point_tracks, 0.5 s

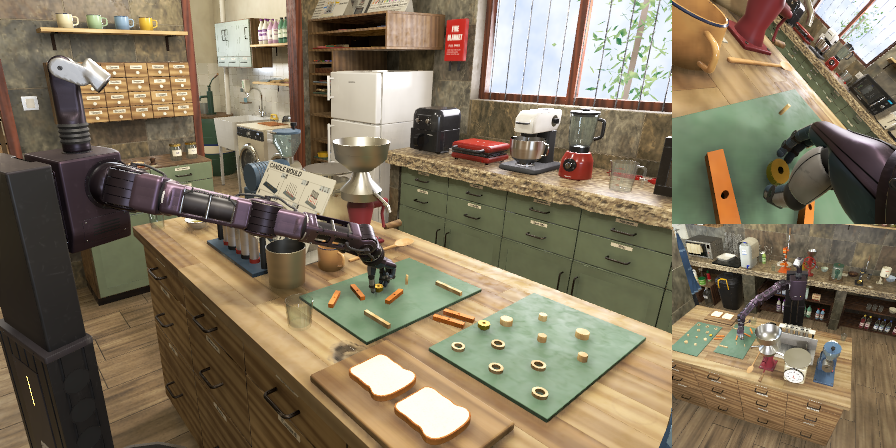R 120 176 1337, 1 94 33, 61 -27 75, 36, tips 13 15 104, 20 63 105, 5 64 105, -9 34 56, -18 33 50. Base. Camera 1537, -1 -94 -33
0: (378.3, 245.9, 1.297)
1: (371.8, 288.5, 1.316)
2: (382.5, 281.3, 1.358)
3: (0.013, 0.015, 0.104)
4: (0.020, 0.063, 0.105)
5: (0.005, 0.064, 0.105)
6: (-0.009, 0.034, 0.056)
7: (-0.018, 0.033, 0.050)
base: (0.000, 0.000, 0.000)

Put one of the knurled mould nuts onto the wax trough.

0: (378.3, 245.9, 1.298)
1: (373.4, 287.5, 1.323)
2: (381.1, 282.3, 1.353)
3: (0.013, 0.023, 0.104)
4: (0.020, 0.055, 0.105)
5: (0.005, 0.055, 0.105)
